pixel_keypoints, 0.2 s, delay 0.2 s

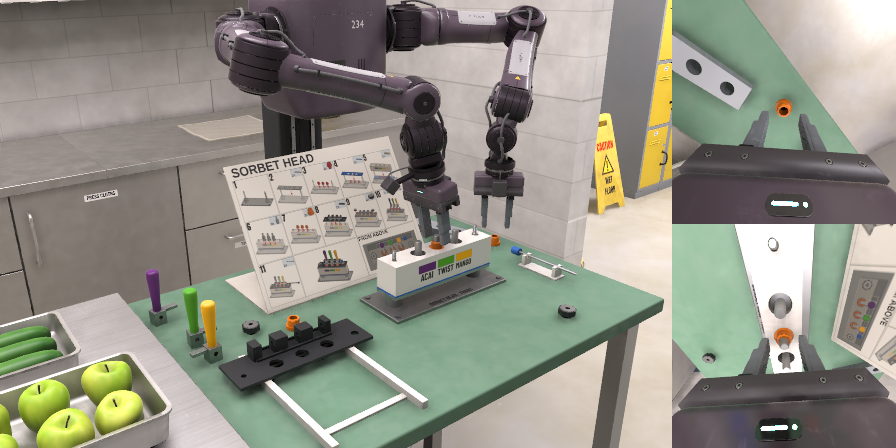R 199 21 1274, 19 87 46, -57 -28 77, 41. L 381 -5 1526, 2 94 35, 98 4 -17, 42. Base. Camera 604, -2 -93 -36

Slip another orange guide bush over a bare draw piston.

R566423467584513471557502468 L661424500 B500500500
